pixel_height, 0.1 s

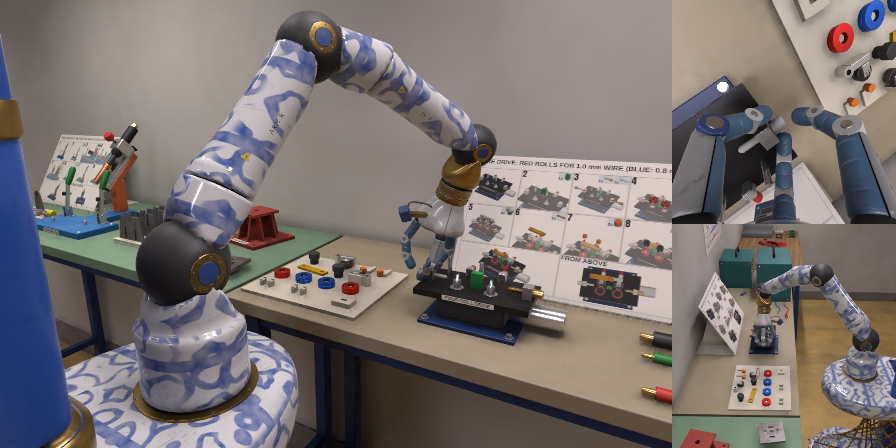R 158 318 845, -30 94 18, 7 -17 98, 26, tips 0 -21 146, 17 10 145, -19 11 146. Base. Camera 389, 0 26 97, 100 2 0

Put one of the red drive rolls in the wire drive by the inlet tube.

R419264076500500500503t500499500i502501501m499500500 B500500500
